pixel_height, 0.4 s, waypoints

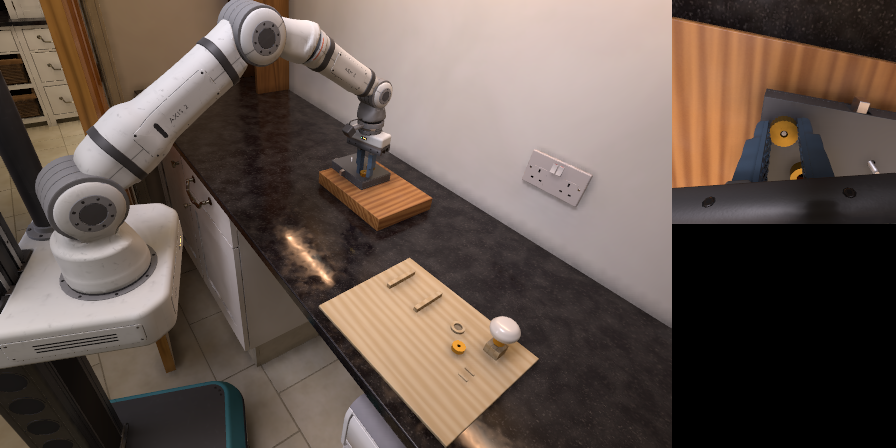R 117 543 977, 0 100 0, -78 0 63, 22. Base. Camera 631, 4 60 80, 100 -7 0

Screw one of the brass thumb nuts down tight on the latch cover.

R364169090500500500515 B500500500
